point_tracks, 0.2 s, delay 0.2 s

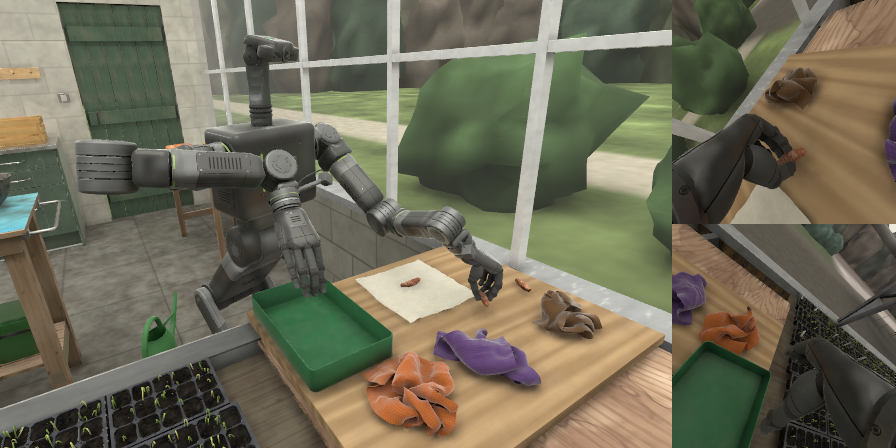R -56 103 808, 4 93 36, 42 31 -85, 96, tips 15 -12 123, 21 106 124, 4 106 125, -13 107 122, -28 104 102. L 382 184 1029, 5 93 36, -100 6 -3, 12, tips 16 -32 124, 21 -59 125, 4 -58 126, -13 -53 122, -28 -55 110. Base. Camera 1379, -4 -93 -36
0: (303.1, 218.6, 0.764)
1: (297.4, 262.6, 0.857)
2: (318.3, 286.9, 0.758)
3: (0.015, -0.012, 0.123)
4: (0.021, 0.106, 0.124)
5: (0.004, 0.106, 0.125)
6: (-0.013, 0.107, 0.122)
7: (-0.028, 0.104, 0.102)
10: (487.3, 252.1, 0.986)
11: (476.9, 294.7, 1.028)
12: (489.1, 293.9, 1.030)
13: (0.016, -0.032, 0.124)
14: (0.021, -0.059, 0.125)
15: (0.004, -0.058, 0.126)
16: (-0.013, -0.053, 0.122)
17: (-0.028, -0.055, 0.110)
base: (0.000, 0.000, 0.000)

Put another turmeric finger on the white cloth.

0: (303.1, 218.5, 0.765)
1: (297.3, 262.5, 0.857)
2: (318.2, 286.8, 0.759)
10: (466.4, 241.0, 1.016)
11: (462.1, 283.0, 1.058)
12: (470.0, 283.0, 1.054)
13: (0.016, -0.044, 0.121)
14: (0.020, -0.053, 0.123)
15: (0.005, -0.054, 0.124)
16: (-0.013, -0.053, 0.121)
base: (0.000, 0.000, 0.001)
